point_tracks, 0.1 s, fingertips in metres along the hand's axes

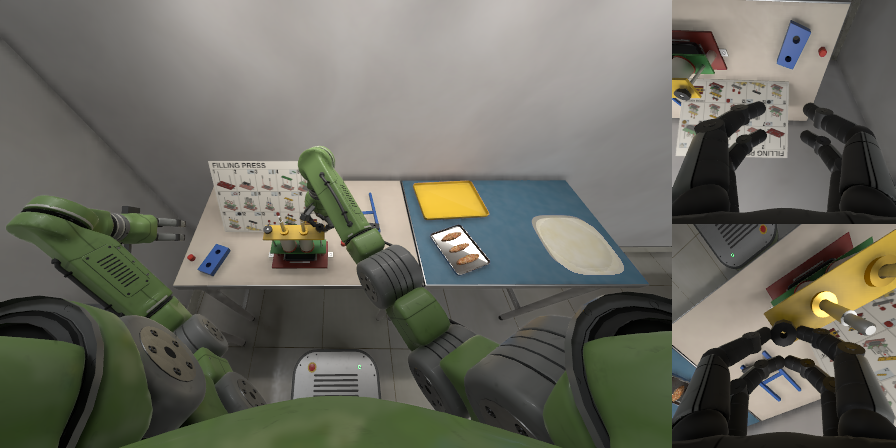R -45 -5 752, 0 56 83, -87 -41 28, 25, tips 18 -20 146, 18 20 146, -18 7 142, -18 -7 142. L -462 19 620, -1 8 100, -100 0 -1, 41, tips 18 29 147, 18 -29 147, -18 -29 146, -18 29 146. Base. Camera 1676, 0 -56 -83
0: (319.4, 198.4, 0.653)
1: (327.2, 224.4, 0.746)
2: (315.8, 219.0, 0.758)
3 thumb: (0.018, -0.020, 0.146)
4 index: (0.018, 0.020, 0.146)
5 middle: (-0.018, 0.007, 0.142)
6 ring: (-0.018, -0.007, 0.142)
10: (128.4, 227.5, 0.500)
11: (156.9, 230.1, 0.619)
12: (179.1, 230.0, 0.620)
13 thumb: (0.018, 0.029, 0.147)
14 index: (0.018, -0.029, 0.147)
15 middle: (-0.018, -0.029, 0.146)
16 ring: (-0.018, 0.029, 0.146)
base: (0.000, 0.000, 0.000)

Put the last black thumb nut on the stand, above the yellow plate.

0: (319.4, 199.3, 0.657)
1: (325.3, 224.1, 0.752)
2: (317.7, 220.5, 0.760)
3 thumb: (0.018, -0.009, 0.142)
4 index: (0.018, 0.004, 0.141)
5 middle: (-0.018, 0.004, 0.141)
6 ring: (-0.018, -0.004, 0.141)
10: (128.4, 227.7, 0.500)
11: (156.8, 230.1, 0.619)
12: (179.2, 230.0, 0.620)
13 thumb: (0.018, 0.028, 0.147)
14 index: (0.018, -0.028, 0.147)
15 middle: (-0.018, -0.028, 0.146)
16 ring: (-0.018, 0.028, 0.146)
